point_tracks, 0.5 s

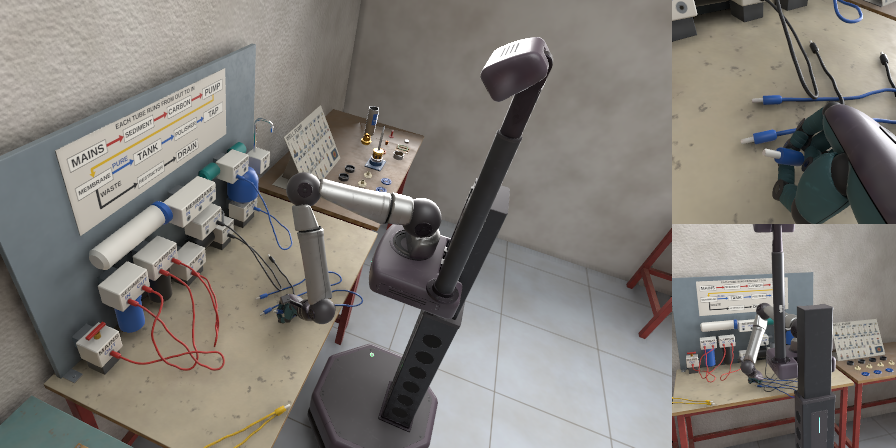R -191 307 1420, -61 65 45, -12 -64 76, 0, tips 17 43 105, 20 51 107, 7 46 62, -10 44 55, -22 42 50. Base. Camera 1161, 14 -78 -62
0: (297.6, 295.3, 1.366)
1: (276.9, 318.9, 1.412)
2: (276.8, 314.1, 1.427)
3: (0.017, 0.043, 0.105)
4: (0.020, 0.051, 0.107)
5: (0.007, 0.046, 0.062)
6: (-0.010, 0.044, 0.055)
7: (-0.022, 0.042, 0.050)
base: (0.000, 0.000, 0.000)

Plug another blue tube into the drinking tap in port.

0: (284.6, 306.5, 1.350)
1: (265.8, 335.1, 1.382)
2: (263.7, 330.3, 1.395)
3: (0.020, 0.057, 0.096)
4: (0.023, 0.035, 0.096)
5: (0.007, 0.046, 0.063)
6: (-0.010, 0.043, 0.055)
7: (-0.021, 0.042, 0.051)
